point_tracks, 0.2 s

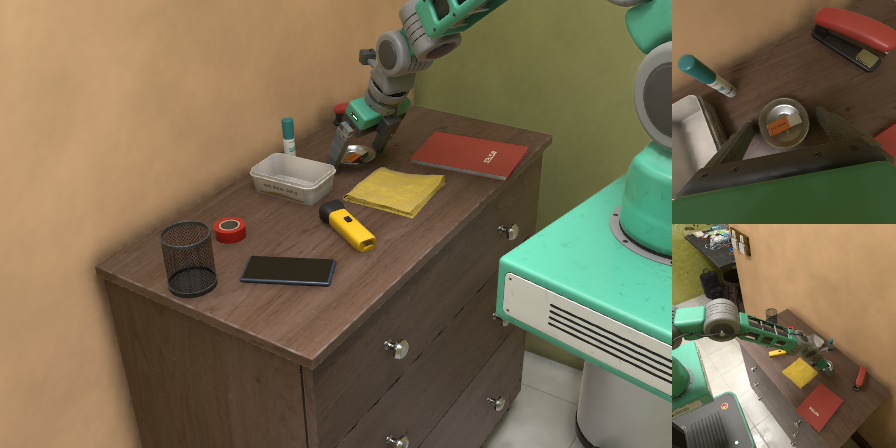R 37 -129 1509, -29 56 77, 76 -36 54, 106. Camera 1396, -4 -86 -51
0: (376.0, 109.8, 1.416)
1: (329.0, 164.5, 1.474)
2: (379.7, 142.8, 1.543)

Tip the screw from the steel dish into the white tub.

0: (375.8, 109.8, 1.415)
1: (337.2, 160.9, 1.485)
2: (371.8, 146.2, 1.532)
